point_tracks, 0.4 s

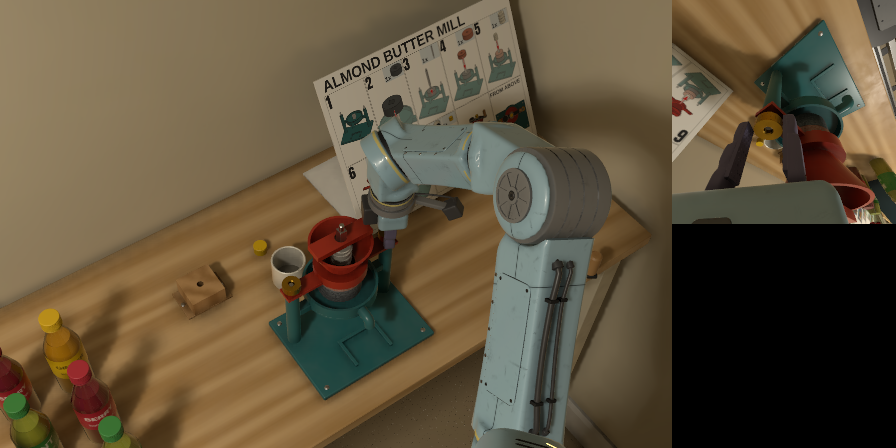R 81 23 1376, 0 62 79, 12 78 -61, 35. Base. Camera 2062, 1 -62 -79
0: (391.6, 187.2, 1.282)
1: (385.1, 223.6, 1.393)
2: (390.7, 252.0, 1.359)
base: (0.000, 0.000, 0.000)

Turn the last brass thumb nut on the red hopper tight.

0: (398.7, 183.3, 1.285)
1: (380.5, 225.6, 1.390)
2: (407.7, 241.5, 1.371)
